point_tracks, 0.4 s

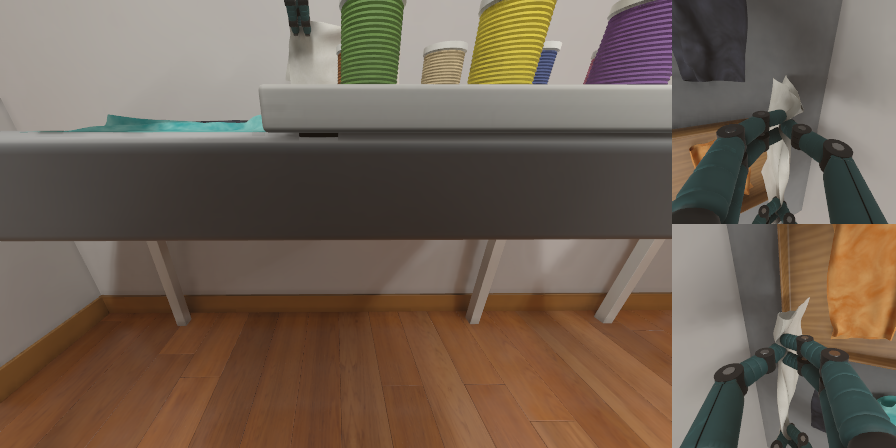R 90 -389 438, 1 65 76, 1 76 -65, 0, tips 0 -7 146, 12 4 147, -12 4 147. L -68 -390 438, 1 65 76, -1 -76 65, 0, tips 0 5 145, 12 -5 146, -12 -6 147. Base. Head 0 23. Camera 3, 0 -92 -39
0: (392.4, -79.3, 0.346)
1: (380.1, 22.7, 0.444)
2: (381.6, 24.6, 0.431)
3: (0.000, -0.007, 0.146)
4: (0.012, 0.004, 0.147)
5: (-0.012, 0.004, 0.147)
10: (290.1, -79.8, 0.347)
11: (300.7, 22.3, 0.444)
12: (299.7, 24.1, 0.431)
13: (0.000, 0.005, 0.145)
14: (0.012, -0.005, 0.146)
15: (-0.012, -0.006, 0.147)
base: (0.000, 0.000, 0.000)
head: (0.002, 0.400)

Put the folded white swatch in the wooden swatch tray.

0: (392.3, -79.2, 0.346)
1: (380.1, 22.7, 0.444)
2: (381.6, 24.6, 0.431)
3: (0.000, 0.016, 0.132)
4: (0.012, -0.013, 0.137)
5: (-0.012, -0.012, 0.137)
13: (0.000, -0.016, 0.133)
14: (0.012, 0.012, 0.138)
15: (-0.012, 0.012, 0.138)
base: (-0.001, -0.057, -0.001)
